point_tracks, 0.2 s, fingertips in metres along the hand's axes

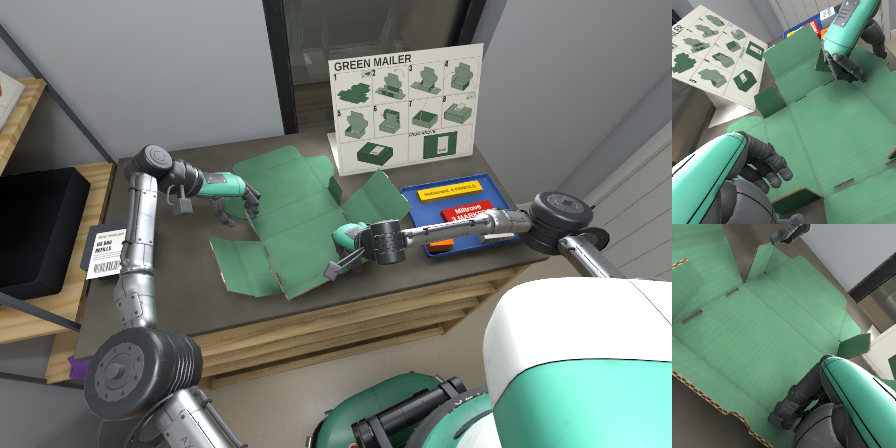R 26 86 717, 4 60 80, -53 -66 53, 26, tips 15 8 124, 21 47 124, 4 51 125, -12 50 122, -27 68 109. L -216 -16 701, 5 62 78, -83 46 -31, 35, tips 15 -22 124, 21 -72 126, 4 -72 125, -12 -72 122, -28 -75 109. Base. Camera 679, 1 -55 -84
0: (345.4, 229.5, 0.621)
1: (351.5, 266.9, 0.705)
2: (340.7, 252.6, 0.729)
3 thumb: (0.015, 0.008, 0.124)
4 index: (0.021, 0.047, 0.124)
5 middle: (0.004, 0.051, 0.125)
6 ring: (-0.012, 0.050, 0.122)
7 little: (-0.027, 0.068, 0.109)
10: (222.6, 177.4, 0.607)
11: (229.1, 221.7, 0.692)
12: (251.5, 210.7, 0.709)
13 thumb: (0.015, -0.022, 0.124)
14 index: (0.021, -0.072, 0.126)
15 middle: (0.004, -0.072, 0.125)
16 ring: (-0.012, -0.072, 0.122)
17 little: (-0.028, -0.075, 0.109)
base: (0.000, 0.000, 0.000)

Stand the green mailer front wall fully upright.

0: (348.8, 236.1, 0.621)
1: (348.3, 264.4, 0.718)
2: (343.7, 257.8, 0.727)
3 thumb: (0.018, 0.051, 0.114)
4 index: (0.019, 0.030, 0.116)
5 middle: (0.004, 0.045, 0.121)
6 ring: (-0.012, 0.047, 0.122)
7 little: (-0.027, 0.052, 0.109)
10: (222.5, 177.4, 0.608)
11: (229.1, 221.5, 0.693)
12: (251.3, 210.7, 0.710)
14 index: (0.021, -0.071, 0.126)
